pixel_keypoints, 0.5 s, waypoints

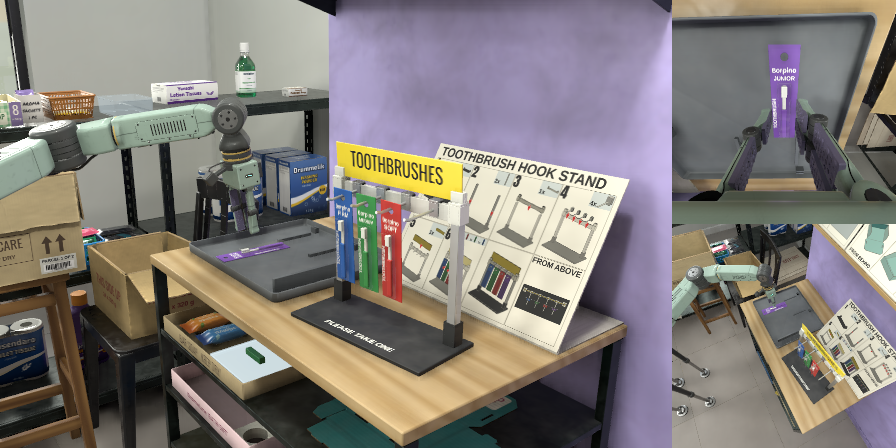R -196 -2 1491, 12 92 36, -58 -24 78, 30. Base. Camera 1350, 0 -96 -29

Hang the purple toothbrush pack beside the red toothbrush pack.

R408453512422531512412522512 B500500500
